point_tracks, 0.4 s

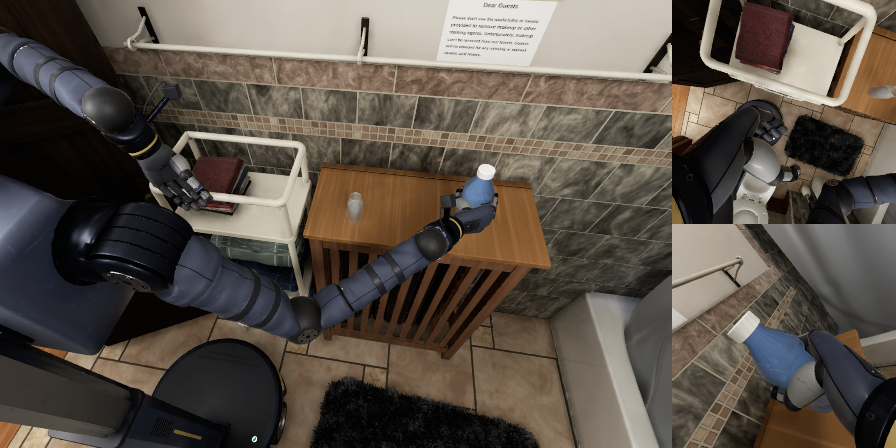R 343 -80 817, 22 -65 72, 98 14 -17, 27, tips 18 21 121, 25 66 122, 5 61 123, -11 69 120, -25 87 109. L -273 -56 691, 64 73 24, 35 0 -94, 56, tips 16 -12 124, 21 -82 125, 4 -83 125, -13 -83 122, -28 -85 109. Camera 766, -2 -61 -79
0: (478.3, 222.3, 0.730)
1: (463.7, 189.5, 0.821)
2: (483.8, 191.8, 0.813)
3: (0.018, 0.021, 0.121)
4: (0.025, 0.066, 0.122)
5: (0.005, 0.061, 0.123)
6: (-0.011, 0.069, 0.120)
7: (-0.025, 0.087, 0.109)
10: (160.3, 151.4, 0.662)
11: (204.1, 194.5, 0.656)
12: (204.8, 197.4, 0.727)
13: (0.016, -0.012, 0.124)
14: (0.021, -0.082, 0.125)
15: (0.004, -0.083, 0.125)
16: (-0.013, -0.083, 0.122)
17: (-0.028, -0.085, 0.109)

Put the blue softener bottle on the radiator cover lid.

0: (471.3, 228.5, 0.775)
1: (474.3, 198.3, 0.858)
2: (487.0, 202.7, 0.849)
3: (0.024, 0.067, 0.103)
4: (0.020, 0.038, 0.112)
5: (0.005, 0.058, 0.122)
6: (-0.011, 0.062, 0.118)
7: (-0.025, 0.082, 0.110)
10: (159.9, 151.3, 0.662)
11: (203.7, 194.5, 0.655)
12: (204.5, 197.3, 0.727)
13: (0.016, -0.011, 0.124)
17: (-0.027, -0.085, 0.109)
